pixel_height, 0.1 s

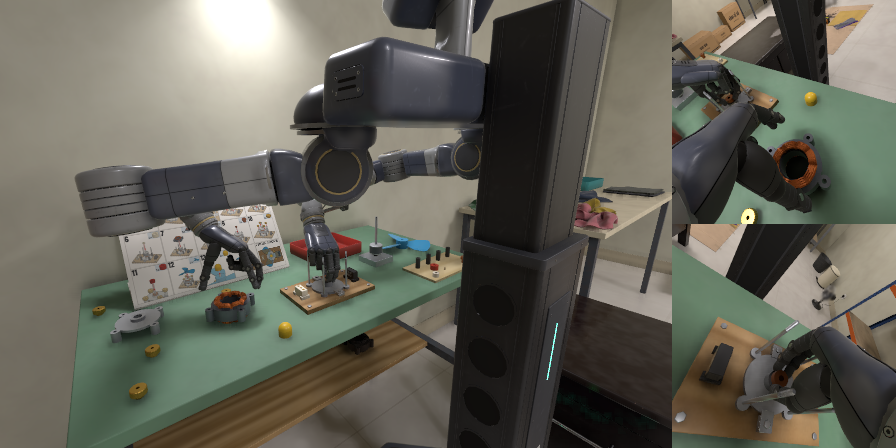R -28 344 766, -2 100 -5, 40 -4 -91, 14, tips 15 31 125, 24 60 125, 6 60 125, -10 43 56, -22 42 51. L -244 309 653, 2 95 -31, -100 0 -5, 96, tips 15 12 123, 24 -106 124, 6 -106 126, -10 -40 66, -21 -39 59. Base. Camera 388, 0 26 97, 100 2 0

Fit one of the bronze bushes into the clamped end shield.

R327275044500500500486t500505499i500498500m500498500r500499500l501499500 L229283078t500500501i500500500m500500500l500499499 B500500500
